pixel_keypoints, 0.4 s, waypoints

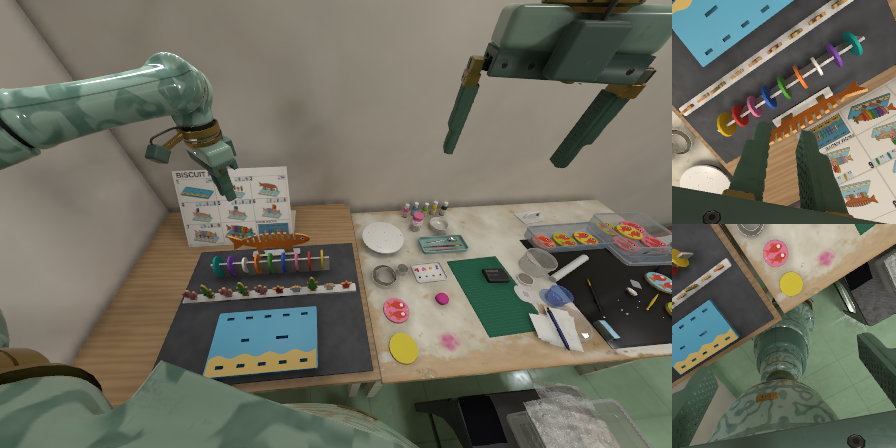R 200 -90 264, 0 70 71, 96 19 -18, 110. L -247 -72 507, 1 70 71, -74 -47 47, 21. Base. Camera 720, 0 -70 -71

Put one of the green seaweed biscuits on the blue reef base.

R748174500 L352466658373511637375527631 B500500500
